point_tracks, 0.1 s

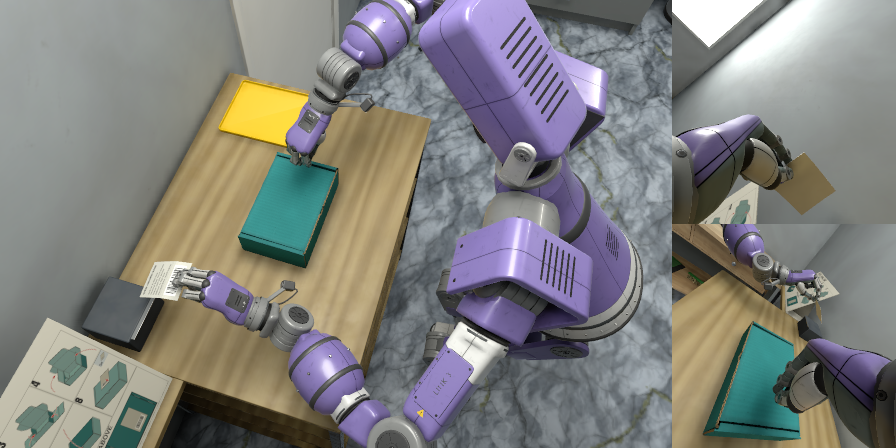R -65 -144 1206, -10 41 91, -61 69 -38, 0, tips 15 41 124, 23 50 125, 6 50 125, -10 41 60. L -287 107 1010, -92 -11 39, 28 52 81, 0, tips 15 -41 124, 23 -52 125, 6 -51 125, -10 -43 55. Base. Camera 1994, -2 -47 -88
0: (308.7, 128.1, 1.097)
1: (308.6, 155.7, 1.210)
2: (302.9, 161.5, 1.202)
3: (0.015, 0.041, 0.124)
4: (0.023, 0.050, 0.125)
5: (0.006, 0.050, 0.125)
6: (-0.010, 0.041, 0.060)
10: (236.1, 290.0, 0.964)
11: (184.7, 282.4, 1.018)
12: (179.2, 277.7, 1.002)
13: (0.015, -0.041, 0.124)
14: (0.023, -0.052, 0.125)
15: (0.006, -0.051, 0.125)
16: (-0.010, -0.043, 0.055)
base: (0.000, 0.000, 0.000)

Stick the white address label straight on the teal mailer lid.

0: (284.3, 127.6, 1.108)
1: (290.8, 152.0, 1.223)
2: (286.2, 158.8, 1.216)
3: (0.015, 0.043, 0.122)
4: (0.023, 0.048, 0.124)
5: (0.006, 0.048, 0.124)
6: (-0.010, 0.041, 0.059)
10: (254.5, 267.1, 0.982)
11: (203.1, 261.9, 1.036)
12: (198.0, 257.0, 1.020)
13: (0.016, -0.054, 0.118)
14: (0.022, -0.047, 0.122)
15: (0.005, -0.044, 0.121)
16: (-0.010, -0.043, 0.056)
